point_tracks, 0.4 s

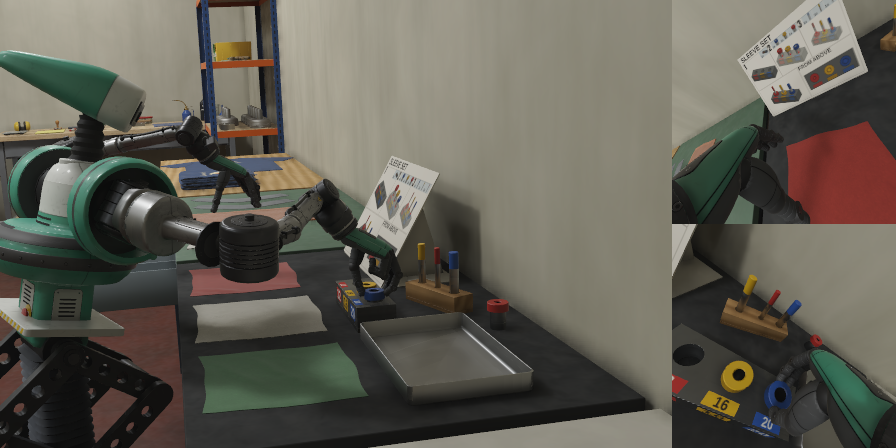R 78 131 1682, 4 98 19, 99 -6 8, 33, tips 16 22 124, 24 70 125, 6 70 125, -10 42 56, -22 41 51. L -253 -47 2104, 4 98 19, -87 12 -48, 96, tips 15 12 123, 21 -106 124, 4 -106 125, -13 -107 122, -28 -104 102. Base. Camera 526, -5 -98 -19
0: (371.4, 229.9, 1.660)
1: (360.5, 288.9, 1.680)
2: (386.6, 287.2, 1.685)
3: (0.016, 0.022, 0.124)
4: (0.024, 0.070, 0.125)
5: (0.006, 0.070, 0.125)
6: (-0.010, 0.042, 0.056)
7: (-0.022, 0.041, 0.051)
10: (232.1, 157.3, 2.081)
11: (213.5, 207.2, 2.076)
12: (255.9, 202.0, 2.132)
13: (0.015, 0.012, 0.123)
14: (0.021, -0.106, 0.124)
15: (0.004, -0.106, 0.125)
16: (-0.013, -0.107, 0.122)
17: (-0.028, -0.104, 0.102)
base: (0.000, 0.000, 0.000)

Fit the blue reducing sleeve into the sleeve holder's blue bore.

0: (371.3, 231.3, 1.660)
1: (363.9, 290.0, 1.682)
2: (383.1, 288.7, 1.685)
3: (0.017, 0.030, 0.123)
4: (0.023, 0.066, 0.124)
5: (0.006, 0.066, 0.124)
7: (-0.021, 0.041, 0.051)
10: (232.0, 157.2, 2.082)
11: (213.3, 207.2, 2.076)
12: (255.8, 201.9, 2.132)
